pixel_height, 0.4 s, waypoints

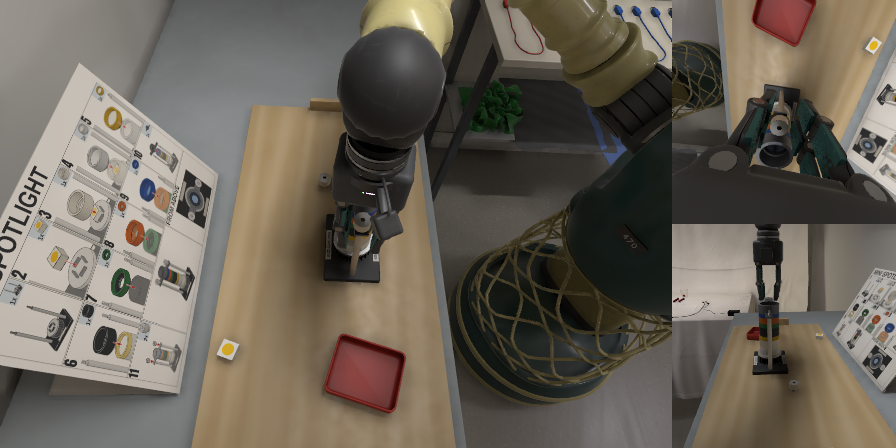R 56 444 263, 0 100 0, -99 0 17, 30. Camera 655, 4 85 52, 100 -5 0

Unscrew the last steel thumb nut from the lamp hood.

R351221212500595500497
